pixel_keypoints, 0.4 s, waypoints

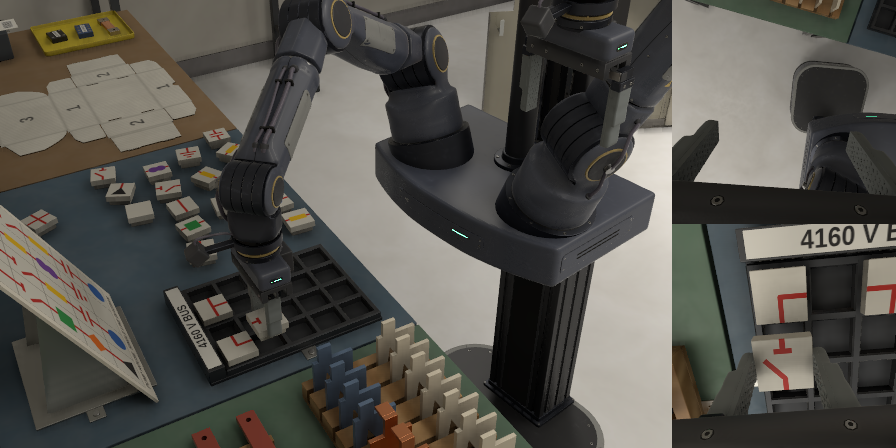R -103 136 1181, 4 82 57, -47 -49 73, 47. L 278 -128 961, 4 82 58, -60 -44 66, 110. Base. Camera 850, -4 -82 -57

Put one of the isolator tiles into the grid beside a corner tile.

R422545504437657507422624500 L743196500688312500774369500 B500500500
